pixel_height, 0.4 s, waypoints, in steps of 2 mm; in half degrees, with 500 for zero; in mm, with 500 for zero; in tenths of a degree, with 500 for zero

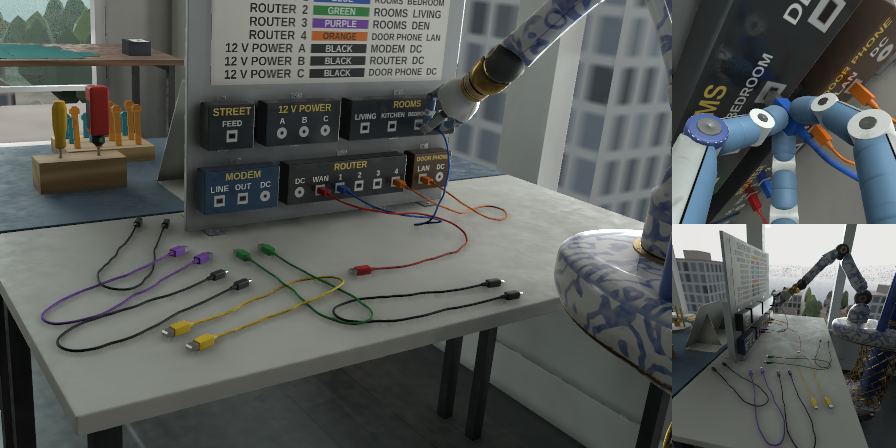R 222 305 1627, -43 61 67, 38 79 -48, 6, tips 0 -6 144, 13 6 146, -11 6 145. Base. Camera 1315, 2 32 95, 100 -7 0

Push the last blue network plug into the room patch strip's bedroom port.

R429123504500500500503t501503499i469493480m528491482 B500500500
